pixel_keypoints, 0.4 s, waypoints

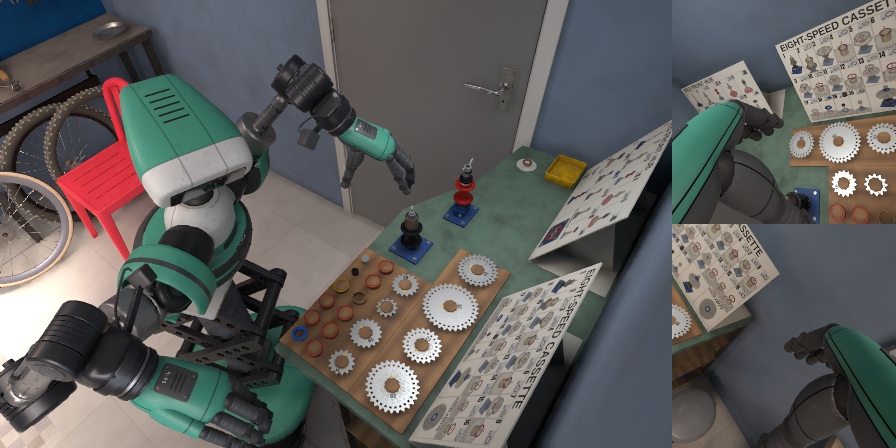R -149 246 594, 10 66 74, 97 8 -21, 96, tips 15 -12 123, 21 106 124, 4 106 125, -13 107 122, -28 104 102. L 75 -74 852, 10 67 74, -97 -8 21, 96, tips 15 12 123, 21 -106 124, 4 -106 125, -13 -107 122, -28 -104 102. Base. Camera 995, -10 -66 -74

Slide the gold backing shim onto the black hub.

R378760541370784547449799552 L536364500 B500500500
